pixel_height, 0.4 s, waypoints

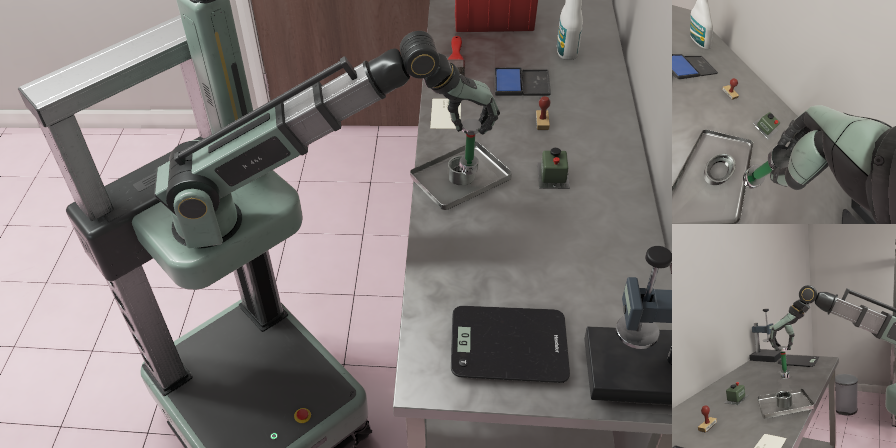R 186 1065 1330, 0 100 -1, 99 0 14, 34, tips 15 23 124, 23 72 126, 4 72 125, -12 65 122. Camera 1284, -7 71 70, 100 10 0

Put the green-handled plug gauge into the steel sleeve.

R461112196501489500485t504535487i498476493m500489497r500500500
